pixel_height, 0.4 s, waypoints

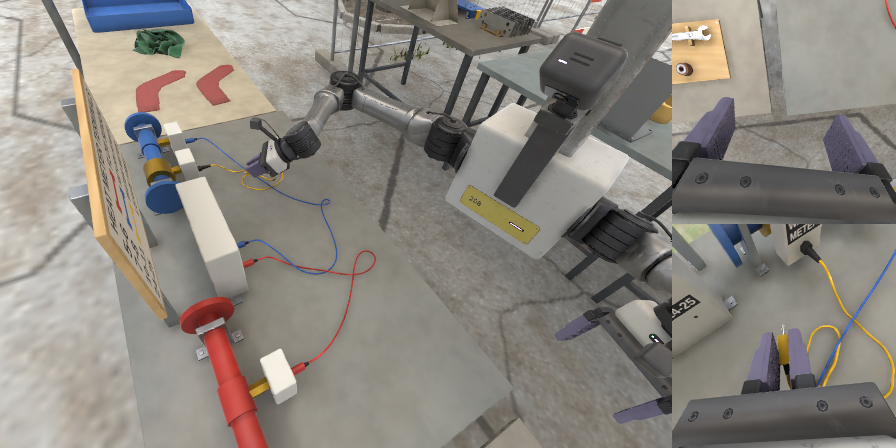R -185 603 710, -81 59 -4, -6 -1 100, 13. L 386 422 129, -38 91 -13, -25 3 97, 94. Base. Camera 710, 6 76 65, 100 -8 0

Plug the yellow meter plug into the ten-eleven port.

R252211084499449499487 L596370288 B500500500
